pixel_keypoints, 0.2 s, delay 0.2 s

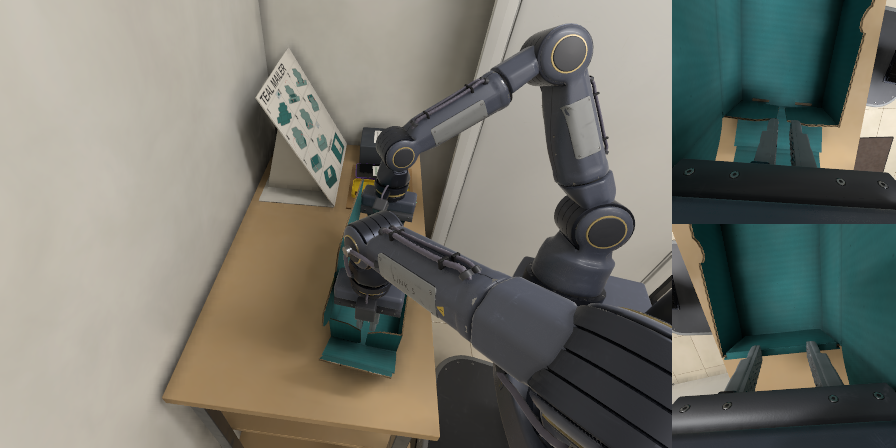R 109 30 822, -3 78 62, -96 -19 19, 51. L 57 181 659, 1 71 70, 97 16 -18, 13. Base. Camera 680, 0 -72 -70

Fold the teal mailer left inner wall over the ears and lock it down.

R553459509559527510533519508 L533608422534656453512662431 B500500500
